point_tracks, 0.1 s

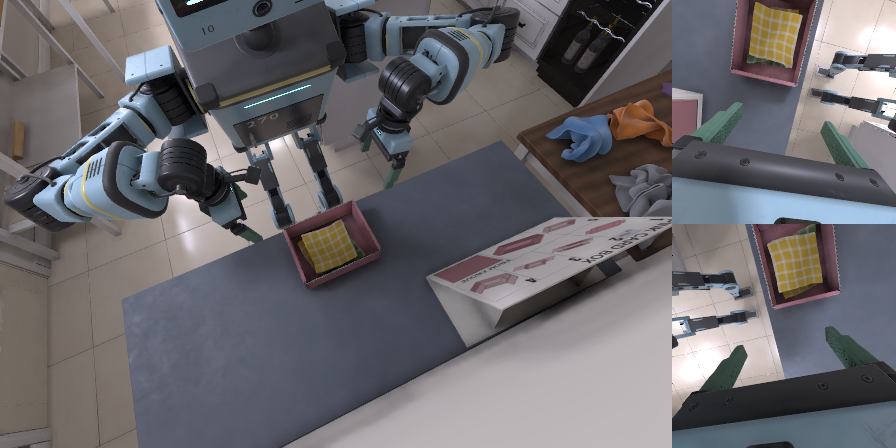R -195 -18 684, 25 35 90, 40 81 -43, 110. L 96 -139 722, -13 52 84, -40 -80 44, 110. Base. Camera 819, -6 -45 -89
0: (215.0, 190.9, 0.576)
1: (239.5, 192.6, 0.712)
2: (255.9, 239.2, 0.657)
10: (389.8, 123.1, 0.621)
11: (363.5, 144.6, 0.751)
12: (388.9, 184.5, 0.694)
base: (0.000, 0.000, 0.000)

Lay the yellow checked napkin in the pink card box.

0: (209.5, 187.1, 0.572)
1: (235.1, 189.5, 0.708)
2: (251.3, 236.1, 0.653)
10: (391.0, 117.4, 0.620)
11: (364.5, 139.7, 0.750)
12: (389.9, 179.4, 0.693)
